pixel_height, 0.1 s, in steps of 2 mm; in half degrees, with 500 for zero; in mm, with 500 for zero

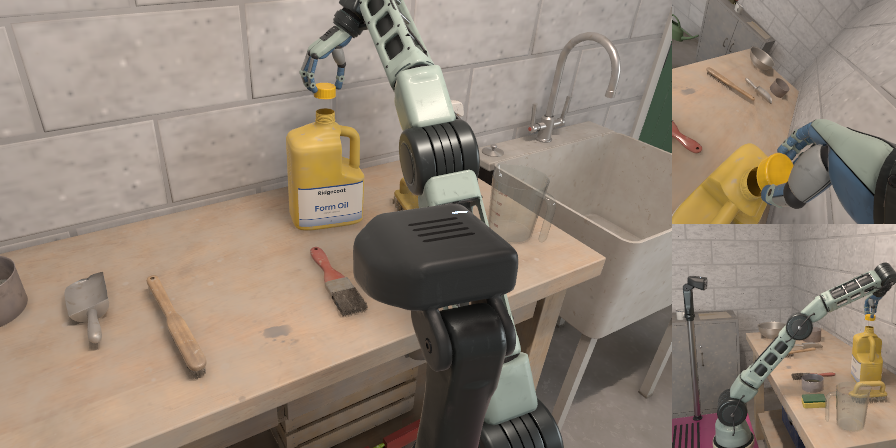R -21 353 1097, 0 100 0, -94 0 -33, 41, tips 13 12 104, 18 64 105, 4 67 105, -11 60 102, -23 61 92. Camera 1560, 0 54 84, 100 -1 0

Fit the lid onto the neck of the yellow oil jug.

R324087601500500500485t501519496i499490498m500494499r500498499l500500500
